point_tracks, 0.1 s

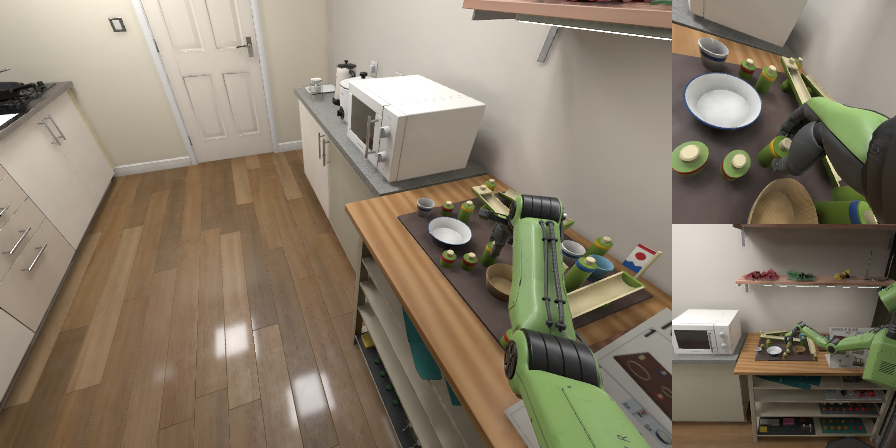R 420 63 741, 0 76 65, 49 -57 66, 30, tips 15 23 125, 24 69 126, 6 68 125, -10 40 66. Base. Head 13 41. Camera 600, 0 -76 -65
0: (512.8, 211.0, 0.663)
1: (492.9, 252.9, 0.724)
2: (494.9, 241.0, 0.757)
3: (0.015, 0.023, 0.125)
4: (0.024, 0.069, 0.126)
5: (0.006, 0.068, 0.125)
6: (-0.010, 0.040, 0.066)
base: (0.000, 0.000, 0.000)
head: (0.224, 0.710)

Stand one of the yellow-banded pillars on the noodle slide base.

0: (512.8, 211.1, 0.663)
1: (493.2, 251.1, 0.729)
2: (494.7, 242.7, 0.753)
3: (0.016, 0.034, 0.121)
4: (0.023, 0.065, 0.124)
5: (0.006, 0.067, 0.124)
6: (-0.010, 0.040, 0.064)
